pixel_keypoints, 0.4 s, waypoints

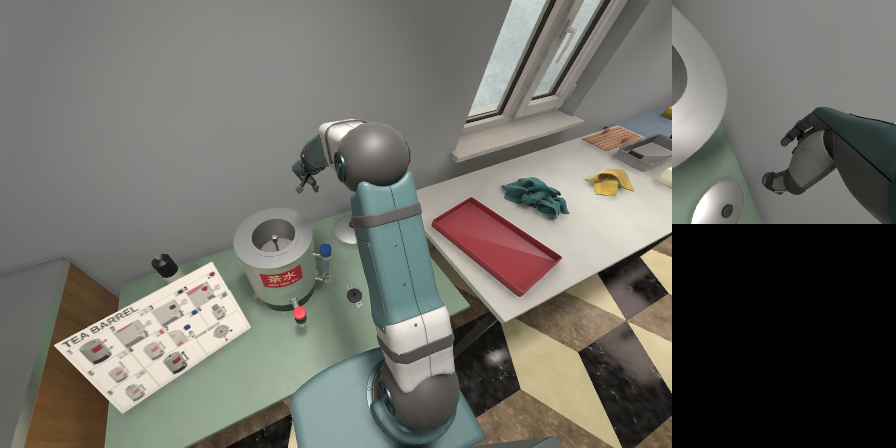R -90 -136 926, 24 46 86, -68 -55 48, 31, tips 15 15 124, 15 79 125, 6 43 74. Base. Camera 990, 0 -66 -75

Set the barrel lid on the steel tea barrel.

R461406499479446497468434502t500500500i500500500m500500500 B547498439
